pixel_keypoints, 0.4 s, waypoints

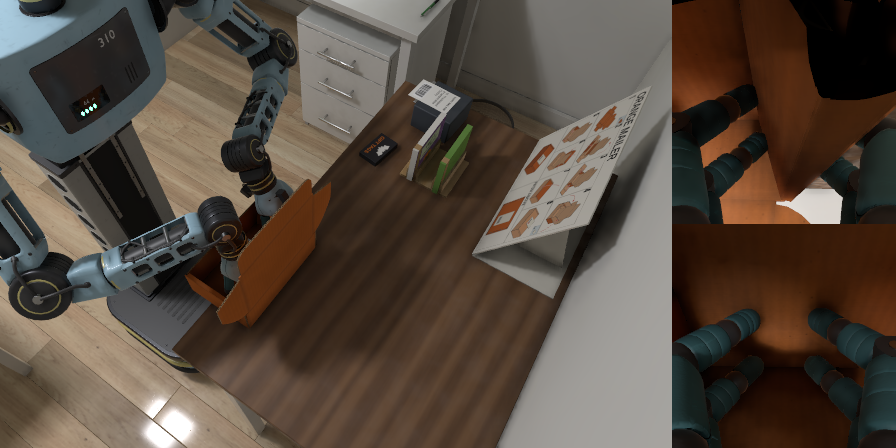R -171 130 1047, 16 62 77, 53 -71 46, 29, tips 19 -23 131, 19 23 131, -19 23 131, -19 -23 131. L -94 14 1110, 41 70 59, 53 -71 47, 22, tips 18 15 129, 19 -23 130, -19 -18 130, -19 14 130. Base. Camera 1776, 1 -54 -84

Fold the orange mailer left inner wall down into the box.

R401545507411609504427578508t501496501i500504501m500500500r500500500 L431449505461503497456513506t500491497i500522492m500520491r500479490 B500500500
